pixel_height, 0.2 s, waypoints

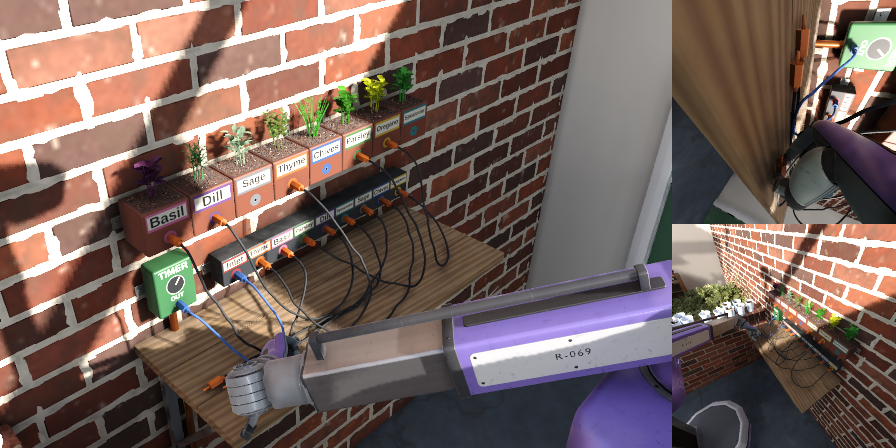R -56 866 889, 70 57 43, -55 4 83, 0, tips 15 38 121, 16 63 122, 6 35 84, -8 31 76, -18 32 68. Base. Camera 878, 0 53 85, 100 0 0

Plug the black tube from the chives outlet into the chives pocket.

Rt501507497i501492499m500498496r500499496l502499496 B500500500
